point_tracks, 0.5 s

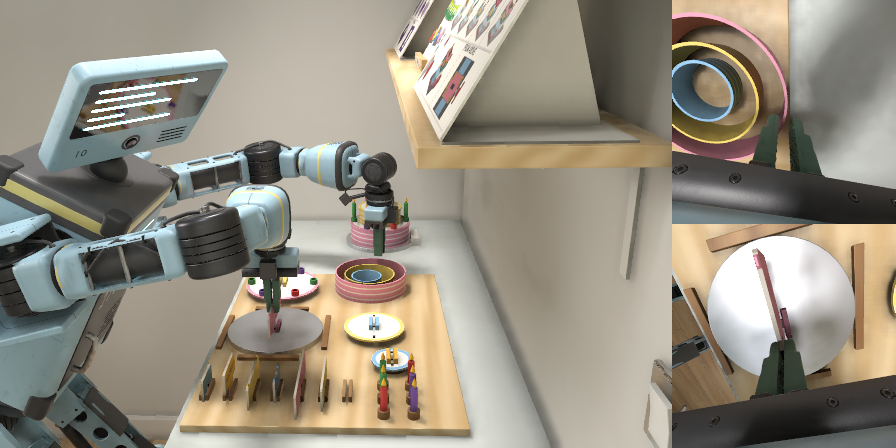R -129 168 1351, 2 95 32, 100 -1 -5, 3. L 109 64 1645, 2 95 32, 31 -32 90, 14. Base. Camera 676, -2 -95 -32
0: (269.0, 250.2, 1.313)
1: (266.7, 304.7, 1.352)
2: (277.8, 304.7, 1.350)
10: (378.3, 202.8, 1.607)
11: (380.1, 246.2, 1.661)
12: (376.8, 250.9, 1.630)
base: (0.000, 0.000, 0.000)

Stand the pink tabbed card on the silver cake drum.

0: (268.5, 254.6, 1.315)
1: (266.6, 308.8, 1.354)
2: (278.3, 308.7, 1.353)
base: (0.000, 0.000, -0.001)
